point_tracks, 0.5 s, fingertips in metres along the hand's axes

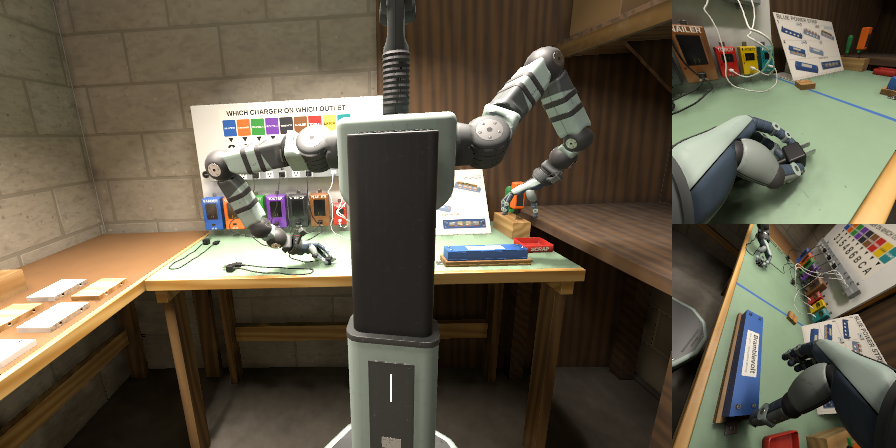R 592 -35 1092, 4 97 25, -79 -12 60, 76, tips 13 -5 104, 18 83 105, 3 84 105, -10 84 102. L -31 128 1202, 75 66 -4, -29 28 -92, 18, tips 13 -22 104, 23 -53 105, 0 -53 104, -8 -34 53. Base. Camera 447, -5 -97 -25
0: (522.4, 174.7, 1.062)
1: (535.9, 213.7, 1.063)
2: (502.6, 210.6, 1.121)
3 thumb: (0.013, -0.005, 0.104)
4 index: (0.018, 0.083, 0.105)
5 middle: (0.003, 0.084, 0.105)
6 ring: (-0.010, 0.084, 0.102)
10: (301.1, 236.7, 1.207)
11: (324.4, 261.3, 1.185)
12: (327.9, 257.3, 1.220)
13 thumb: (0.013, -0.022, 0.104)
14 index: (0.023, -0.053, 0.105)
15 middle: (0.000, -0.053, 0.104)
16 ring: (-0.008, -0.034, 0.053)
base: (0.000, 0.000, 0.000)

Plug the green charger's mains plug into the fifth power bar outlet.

0: (522.1, 174.7, 1.062)
1: (535.5, 213.6, 1.064)
2: (502.2, 210.5, 1.122)
10: (292.2, 213.3, 1.208)
11: (317.8, 235.4, 1.211)
12: (318.6, 233.7, 1.230)
13 thumb: (0.014, -0.039, 0.100)
14 index: (0.018, -0.043, 0.103)
15 middle: (0.005, -0.045, 0.102)
16 ring: (-0.008, -0.034, 0.050)
